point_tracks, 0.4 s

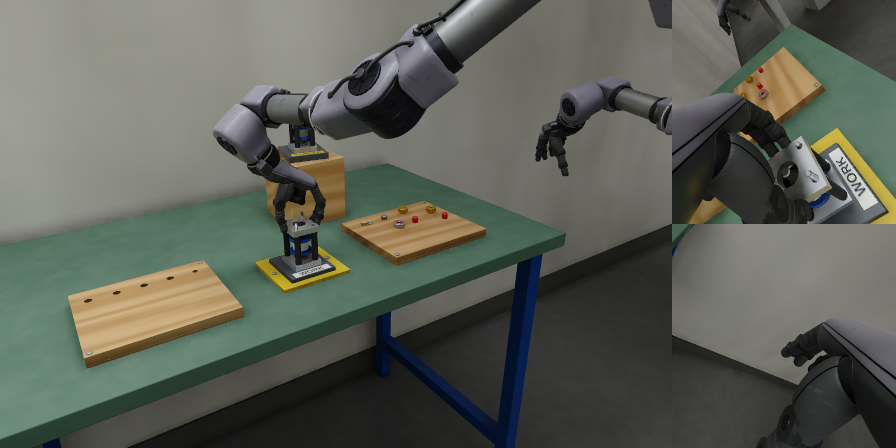R 581 -161 1394, 22 85 48, -17 -45 88, 96, tips 15 -12 123, 26 105 124, 5 106 125, -16 106 122, -40 102 103. L -73 -3 1045, 2 92 40, -86 22 -46, 53, tips 15 -12 124, 24 -80 125, 5 -80 125, -12 -43 56, -28 -40 51. Base. Camera 1365, -3 -92 -40
0: (550.8, 120.5, 1.337)
1: (563.8, 170.7, 1.343)
2: (540.7, 155.5, 1.445)
3: (0.015, -0.012, 0.123)
4: (0.026, 0.105, 0.124)
5: (0.005, 0.106, 0.125)
6: (-0.016, 0.106, 0.122)
7: (-0.040, 0.102, 0.103)
10: (295.8, 163.9, 0.996)
11: (282.3, 225.4, 1.028)
12: (314.7, 217.5, 1.061)
13: (0.015, -0.012, 0.124)
14: (0.024, -0.080, 0.125)
15: (0.005, -0.080, 0.125)
16: (-0.012, -0.043, 0.056)
17: (-0.028, -0.040, 0.051)
base: (0.000, 0.000, 0.000)

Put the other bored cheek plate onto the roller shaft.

0: (550.8, 120.5, 1.337)
1: (563.8, 170.6, 1.343)
2: (540.7, 155.5, 1.445)
10: (296.0, 166.0, 0.999)
11: (282.8, 227.3, 1.030)
12: (314.5, 219.5, 1.063)
13: (0.015, -0.011, 0.124)
14: (0.024, -0.081, 0.125)
15: (0.005, -0.081, 0.125)
17: (-0.027, -0.040, 0.051)
